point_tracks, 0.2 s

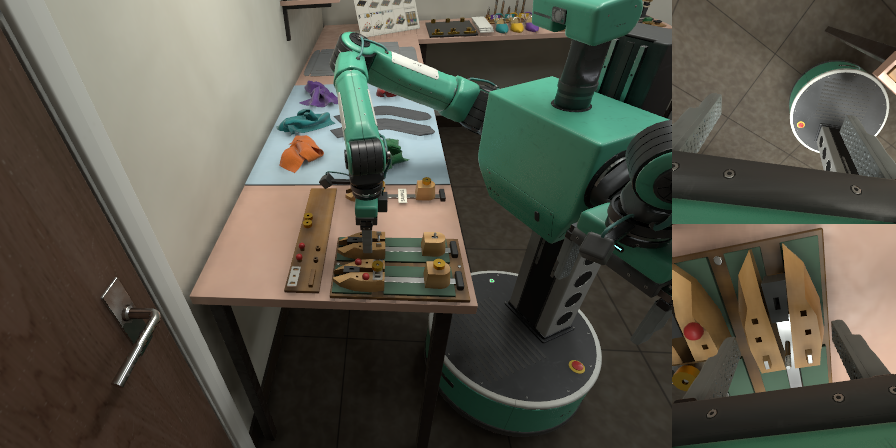R 77 25 933, 8 78 63, 9 -63 77, 84. L 354 101 526, 7 77 63, -37 -56 74, 110. Base. Camera 1492, -7 -78 -63
0: (365.8, 191.9, 0.858)
1: (366.5, 248.6, 0.893)
2: (367.9, 220.0, 0.973)
10: (635.4, 230.2, 0.451)
11: (560.2, 267.2, 0.574)
12: (645.1, 336.2, 0.478)
base: (0.000, 0.000, 0.000)

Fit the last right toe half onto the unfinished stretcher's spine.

0: (365.7, 193.7, 0.861)
1: (366.4, 250.1, 0.896)
2: (367.8, 221.5, 0.976)
10: (635.4, 230.2, 0.451)
11: (560.2, 267.3, 0.574)
12: (645.1, 336.2, 0.478)
